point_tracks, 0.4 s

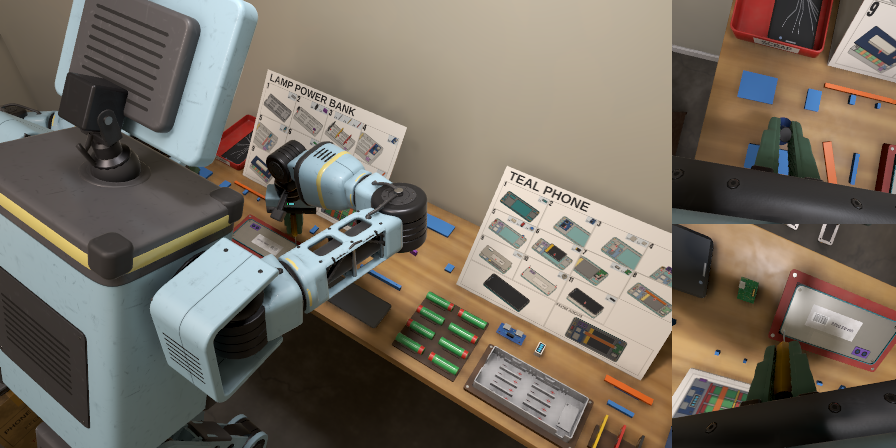R -98 9 1316, 0 67 75, -100 -3 3, 13. L -377 -146 1463, 26 34 90, 81 43 -39, 10. Base. Camera 1075, -1 -67 -75
0: (290.2, 190.7, 1.227)
1: (300.5, 226.8, 1.316)
2: (286.5, 226.5, 1.317)
10: (167.1, 146.2, 1.355)
11: (195.6, 169.6, 1.457)
12: (187.4, 165.1, 1.469)
base: (0.000, 0.000, 0.000)

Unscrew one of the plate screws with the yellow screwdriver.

0: (290.3, 191.2, 1.227)
1: (297.7, 226.6, 1.318)
2: (289.3, 227.1, 1.317)
10: (167.2, 146.1, 1.355)
11: (194.3, 168.7, 1.459)
12: (188.9, 165.7, 1.467)
